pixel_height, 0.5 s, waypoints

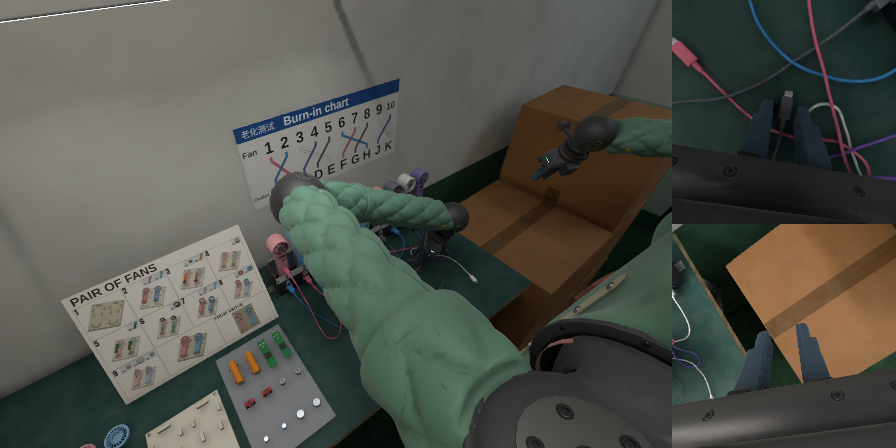R 599 588 858, -12 88 45, 97 0 25, 25. L 223 815 746, -38 92 12, 30 0 95, 22. Base. Camera 842, -4 66 75, 100 5 0

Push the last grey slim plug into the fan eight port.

R540175254500500500500 L415258019500500500478 B500500500
